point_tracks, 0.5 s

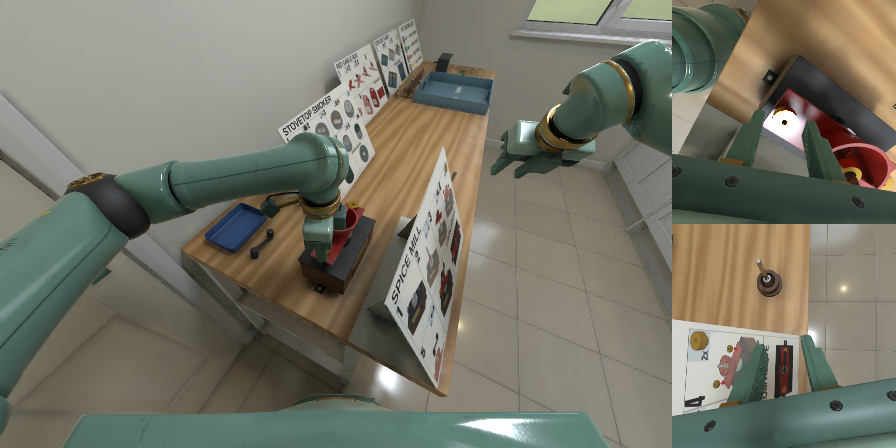R 360 -112 468, 12 22 97, 97 17 -16, 36. L -27 48 478, 0 65 76, 8 -76 65, 41. Base. Head 0 49. Camera 1407, 0 -65 -76
0: (554.9, 134.6, 0.352)
1: (492.6, 167.4, 0.473)
2: (521.9, 171.1, 0.464)
10: (319.3, 206.0, 0.387)
11: (324.1, 234.3, 0.498)
12: (320.9, 258.0, 0.458)
base: (0.000, 0.000, 0.000)
head: (-0.005, 0.862)

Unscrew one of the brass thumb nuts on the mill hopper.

0: (555.0, 134.5, 0.352)
1: (492.7, 167.4, 0.473)
2: (522.0, 171.0, 0.464)
10: (320.0, 212.2, 0.399)
11: (324.6, 238.4, 0.510)
12: (321.5, 261.8, 0.471)
head: (-0.003, 0.860)
